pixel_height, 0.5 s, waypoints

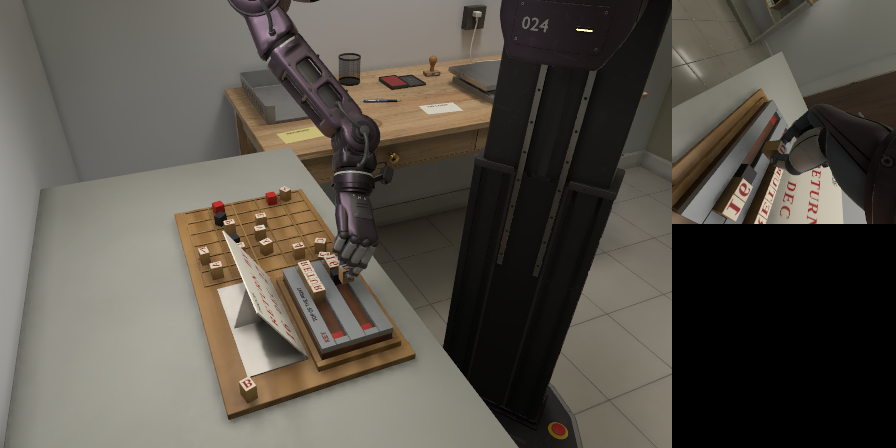R 19 500 619, -34 93 -15, 38 -1 -93, 4, tips 13 28 104, 13 51 105, 6 38 52, -9 36 47, -18 35 42. Base. Camera 591, 0 56 83, 100 0 0

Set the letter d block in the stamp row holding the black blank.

R346268090500500500496t503517494i503484494m500500500r500500500l500500500 B500500500
